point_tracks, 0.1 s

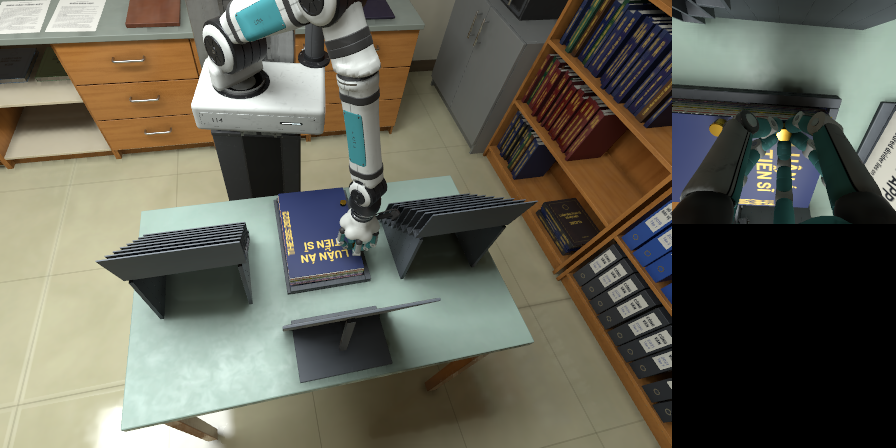R 55 59 1064, -8 57 82, -61 62 -49, 15, tips 0 -16 145, 15 -5 146, 9 12 145, -9 12 145, -15 -5 146. Base. Camera 978, 8 -57 -82
0: (359.7, 219.6, 0.965)
1: (357.8, 239.6, 1.072)
2: (350.6, 247.5, 1.055)
3: (0.000, -0.016, 0.145)
4: (0.015, -0.005, 0.146)
5: (0.009, 0.012, 0.145)
6: (-0.009, 0.012, 0.145)
7: (-0.015, -0.005, 0.146)
base: (0.000, 0.000, 0.000)

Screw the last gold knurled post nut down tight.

0: (359.9, 219.3, 0.965)
1: (357.5, 242.0, 1.066)
2: (351.2, 244.4, 1.060)
3: (0.000, -0.010, 0.142)
4: (0.007, -0.001, 0.141)
5: (0.004, 0.006, 0.141)
6: (-0.006, 0.005, 0.142)
7: (-0.006, -0.004, 0.141)
base: (0.000, 0.000, 0.001)
